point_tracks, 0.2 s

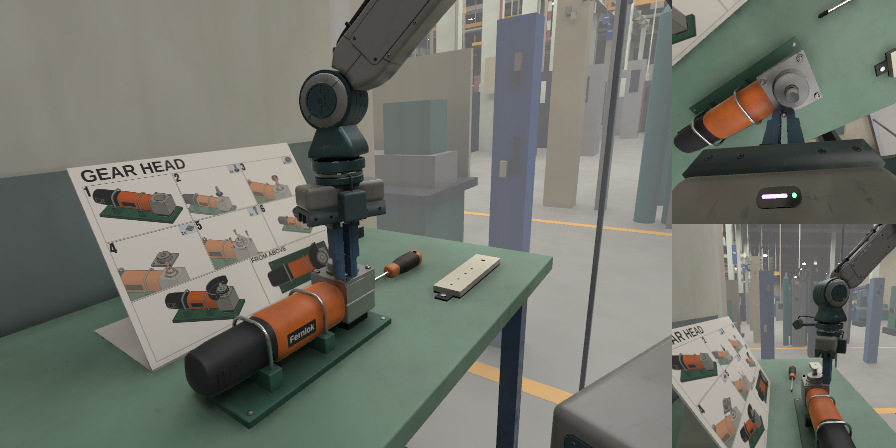R 12 62 566, 6 97 25, 91 -16 39, 8. Base. Camera 313, -6 -97 -25
0: (338.6, 181.8, 0.535)
1: (334.9, 269.6, 0.560)
2: (352.9, 265.5, 0.571)
base: (0.000, 0.000, 0.000)

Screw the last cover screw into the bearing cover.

0: (338.7, 185.7, 0.537)
1: (337.5, 272.5, 0.563)
2: (350.5, 269.5, 0.571)
